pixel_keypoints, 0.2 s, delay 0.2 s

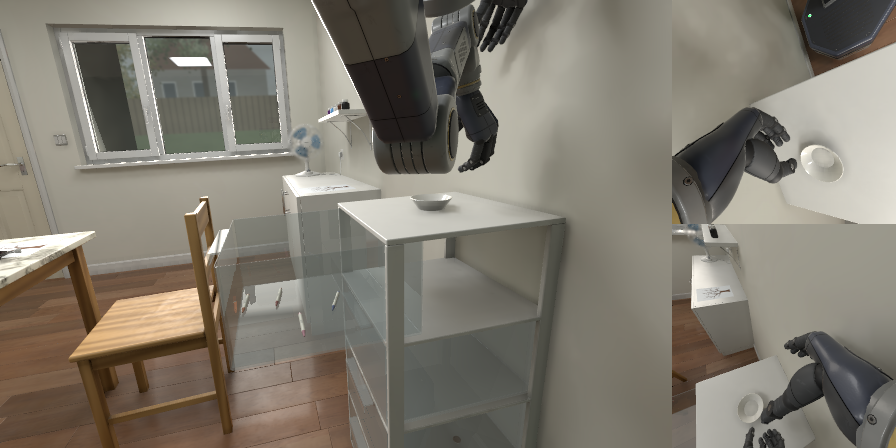R 304 -407 681, -37 83 42, 51 -20 84, 96, tips 15 -12 123, 21 106 124, 4 106 125, -13 107 122, -28 104 102. L 256 -137 671, -6 57 82, -62 -67 42, 28, tips 15 -25 124, 21 -68 125, 4 -68 125, -13 -68 121, -27 -71 109. Camera 389, -5 -97 -25

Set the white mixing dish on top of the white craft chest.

done
